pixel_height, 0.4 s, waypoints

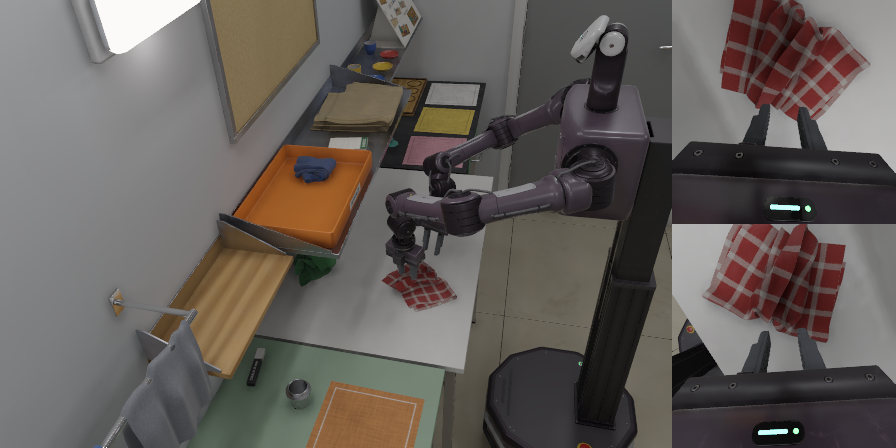R 205 1229 1490, -18 96 -22, -78 0 63, 33. L 119 1230 1382, 9 99 10, 78 0 -63, 33. Base. Camera 1324, -5 59 80, 100 8 0

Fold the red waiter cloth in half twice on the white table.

R429242098504461498506 L418273097502461499506 B500500500
